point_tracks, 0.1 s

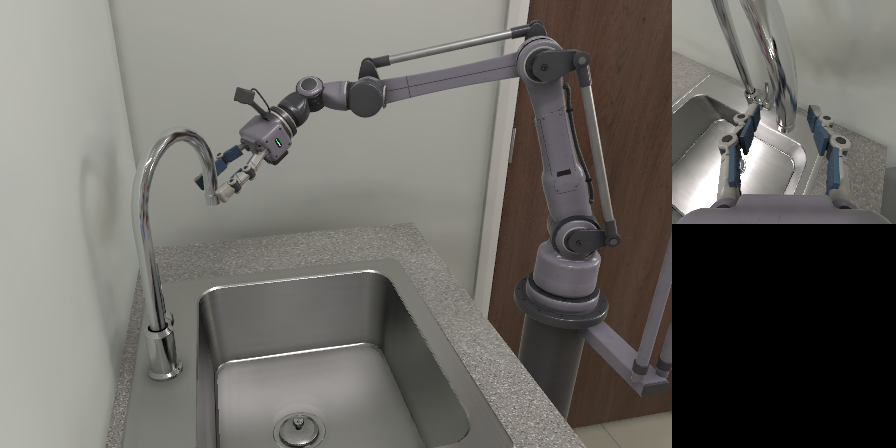R -201 -65 957, -66 70 -28, -64 -33 70, 60. Camera 765, 0 -90 -43
0: (264.4, 136.7, 0.991)
1: (226.4, 191.0, 0.930)
2: (202.7, 177.6, 0.985)

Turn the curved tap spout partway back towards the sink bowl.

0: (261.0, 137.0, 0.987)
1: (222.3, 191.4, 0.925)
2: (198.8, 177.8, 0.981)
